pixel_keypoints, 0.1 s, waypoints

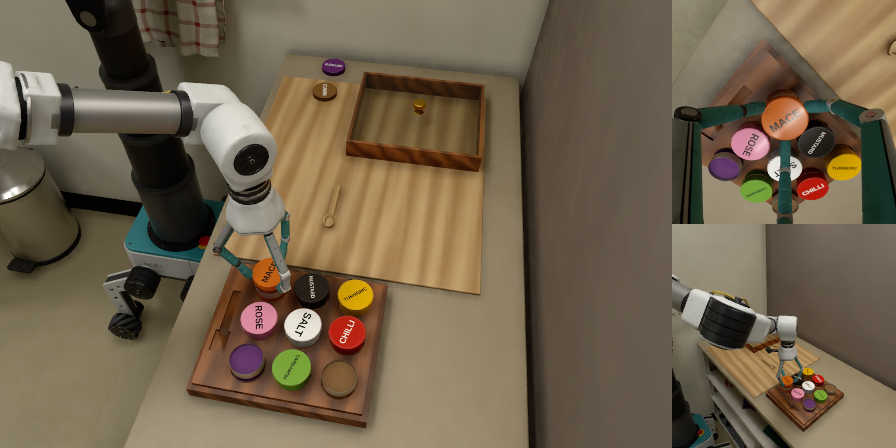R -111 81 947, 4 63 77, 100 -7 0, 52, tips 0 -31 197, 29 18 199, -27 18 198. Base. Camera 870, -1 -63 -78

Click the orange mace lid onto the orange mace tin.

R423507505415575504450572504t500544484i441463466m556465468 B500501500
